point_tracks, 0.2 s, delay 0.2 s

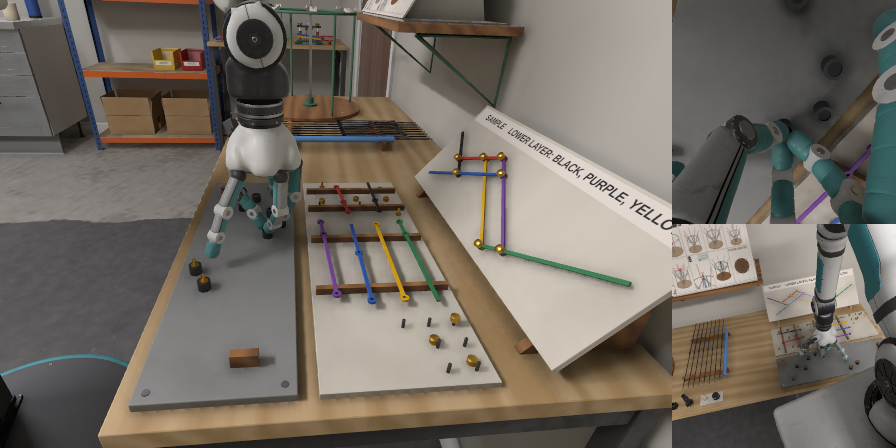R -103 -3 587, -3 87 50, 96 17 -24, 1, tips 0 -8 146, 96 -31 142, 6 7 146, -6 6 145, -96 -31 142. Camera 320, 4 -87 -49
0: (261.5, 143.0, 0.528)
1: (259.7, 219.6, 0.590)
2: (272.7, 222.0, 0.585)
3: (0.000, -0.008, 0.146)
4: (0.096, -0.031, 0.142)
5: (0.006, 0.007, 0.146)
6: (-0.006, 0.006, 0.145)
7: (-0.096, -0.031, 0.142)

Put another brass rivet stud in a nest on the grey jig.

0: (261.4, 143.5, 0.528)
1: (258.6, 219.9, 0.590)
2: (273.4, 222.6, 0.584)
3: (0.000, -0.009, 0.146)
5: (0.007, 0.008, 0.146)
6: (-0.006, 0.007, 0.145)
